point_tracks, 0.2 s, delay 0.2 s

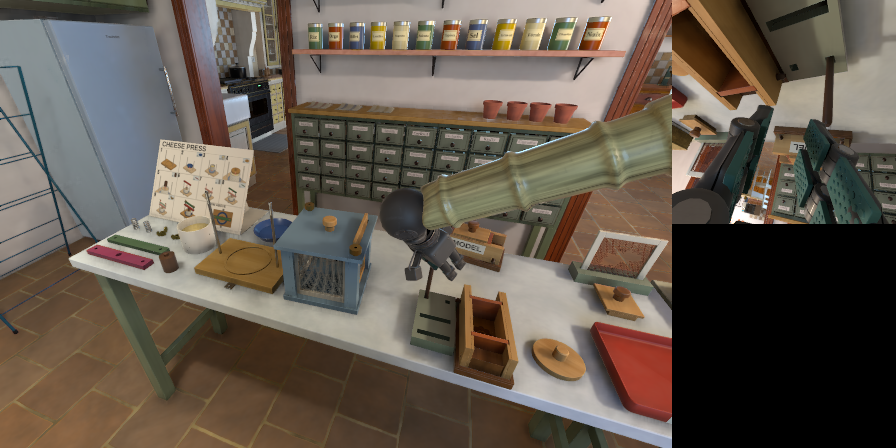R 244 87 671, 55 45 70, -56 -42 71, 32. Base. Camera 581, 0 -86 -51
0: (426.7, 240.0, 0.587)
1: (455.2, 268.4, 0.653)
2: (436.0, 256.3, 0.690)
base: (0.000, 0.000, 0.000)

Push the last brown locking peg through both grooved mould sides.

0: (403.7, 265.9, 0.604)
1: (434.9, 278.9, 0.680)
2: (415.3, 268.0, 0.713)
